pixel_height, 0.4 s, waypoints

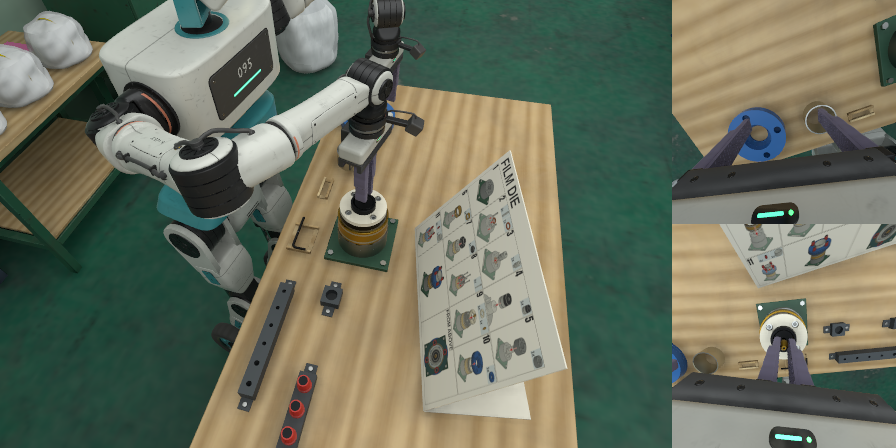R 41 649 587, 0 100 0, -49 0 -87, 14. L 101 696 918, 0 100 0, -47 0 -88, 124. Base. Camera 824, -2 79 61, 100 3 0

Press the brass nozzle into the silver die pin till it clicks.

R363195162500500500486 L380109128500500499500 B500500500
